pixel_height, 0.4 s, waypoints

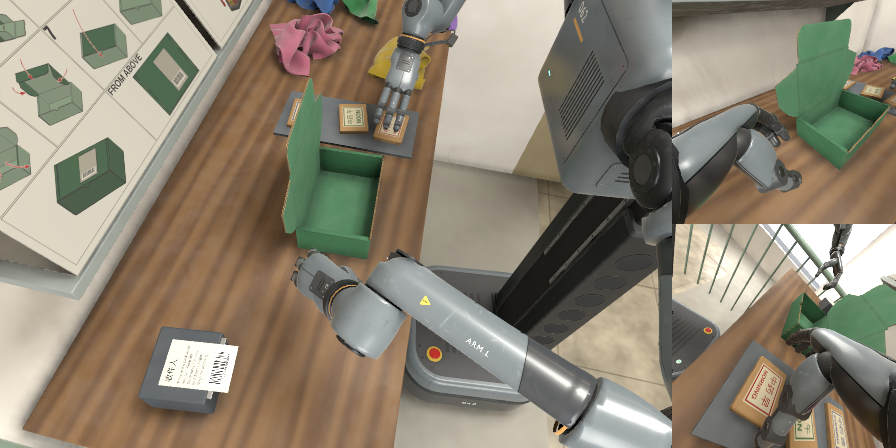R 165 728 845, -11 99 1, -30 -2 -95, 96, tips 16 -24 116, 30 118 116, 6 119 117, -19 118 114. L 12 669 355, 24 86 45, 86 3 -51, 48, tips 17 -12 124, 26 -77 124, 6 -78 124, -15 -79 121. Base. Camera 808, 2 83 56, 100 -2 0

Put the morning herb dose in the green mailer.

R394118047500501500500t500500500i500499500m500500499r500500500 L335271139500500500499t500498500i500499501m500500501r500500500 B500500500
